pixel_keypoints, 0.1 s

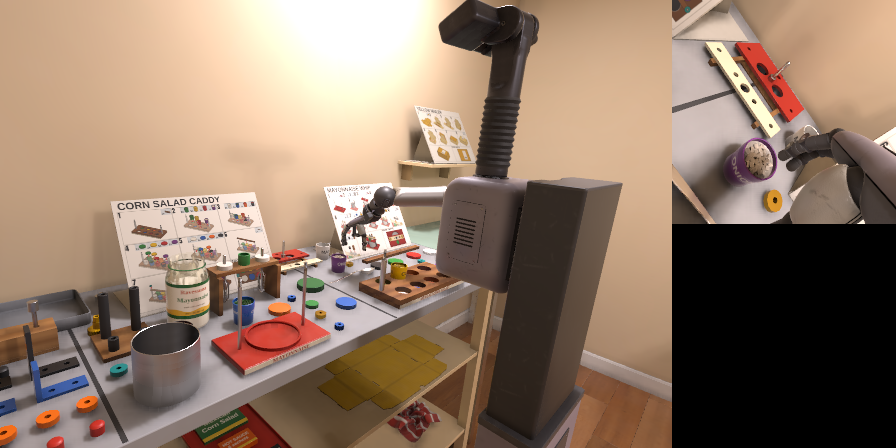R 62 71 1288, -5 97 22, -78 -18 60, 68, tips 13 -2 104, 20 80 105, 6 79 105, -9 34 55. Base. Camera 1317, 6 -97 -23

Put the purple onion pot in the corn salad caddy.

R506477516515534511495524522t500500500i500500500m500500500r500500500 B500500500
